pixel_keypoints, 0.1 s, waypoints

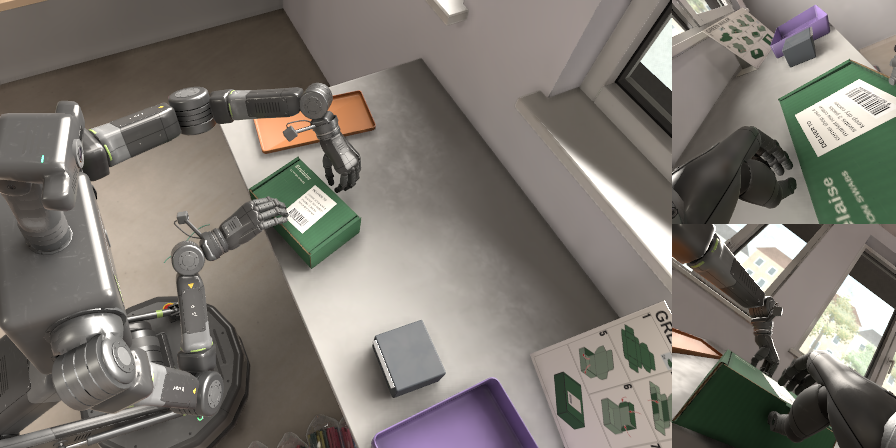R -147 -22 1139, 67 -8 73, 51 -67 -54, 37, tips 15 21 125, 21 72 125, 3 73 125, -12 73 122, -27 75 110. L -2 -101 1228, -11 57 81, -73 -60 33, 10, tips 15 -34 125, 21 -59 125, 4 -59 125, -12 -59 121, -28 -62 109. Base. Camera 1817, 1 -50 -87

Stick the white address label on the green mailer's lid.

R396490500431497501444470498t500499500i500501500m500500500l500500500 L504377473495423475502432477t500500500i500500501m500501500r500500500l500500500 B501500500
